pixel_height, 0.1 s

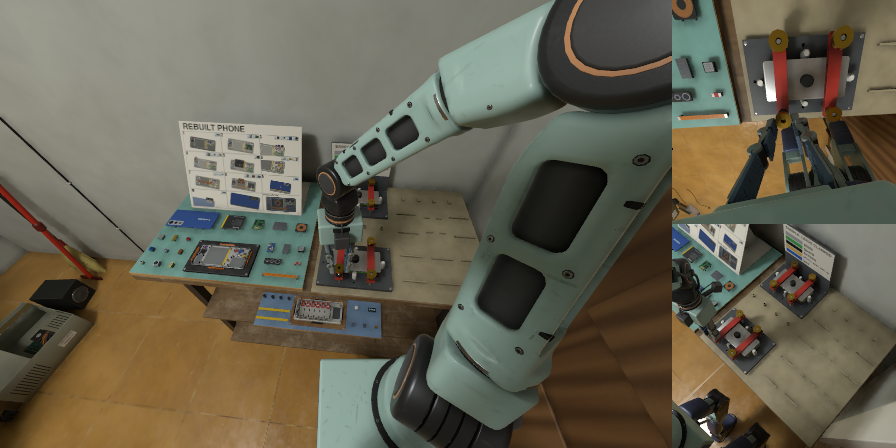R 9 549 332, 1 100 -7, 99 0 11, 26. Base. Head 0 49. Camera 638, 0 75 66, 100 0 0

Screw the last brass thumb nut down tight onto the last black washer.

R338265084500500500474 B500500500
